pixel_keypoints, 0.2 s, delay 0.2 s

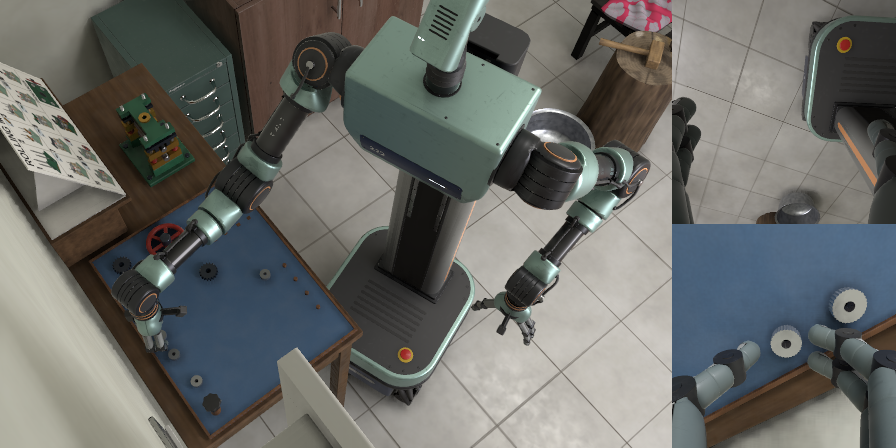R -402 245 1674, -1 46 89, 13 88 -46, 37, tips 0 -27 145, 12 27 147, -12 26 147. L 414 244 1835, -2 46 89, -84 -49 23, 126, tips 0 75 145, 12 -74 147, -12 -74 147. Base. Camera 2446, 2 -46 -89

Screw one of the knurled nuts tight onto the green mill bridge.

R314634507324643508325682506t500500500i500500500m500501500 L675618500638622500690667500 B500500500
